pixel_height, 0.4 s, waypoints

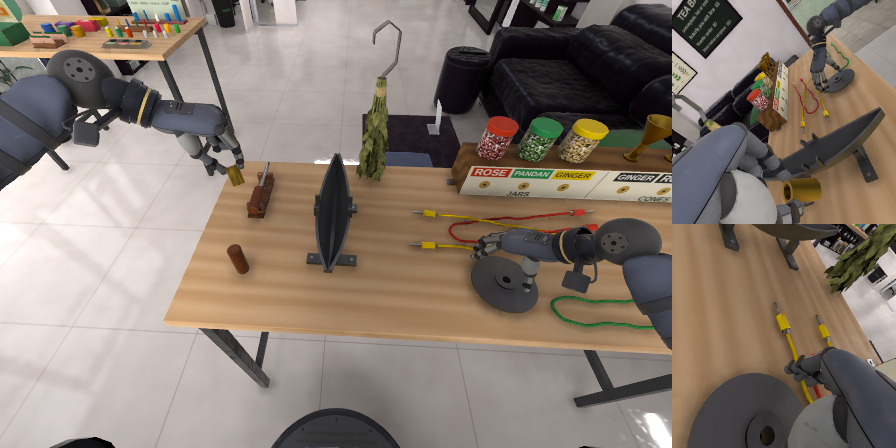R 362 546 319, 2 100 -1, -67 2 74, 96, tips 15 -12 123, 21 106 124, 4 106 125, -13 107 121, -28 104 102. L -194 334 416, 27 96 7, -95 28 -13, 9, tips 15 -29 124, 16 -62 125, 7 -45 63, -10 -43 56, -22 -42 51. Base. Camera 589, 0 77 64, 100 0 0

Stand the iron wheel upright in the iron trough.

R495275019t500500500i500500500m500500499r500500500l500500500 L230164255500500500491t502482494i503518494m500500500r500501500l500500500
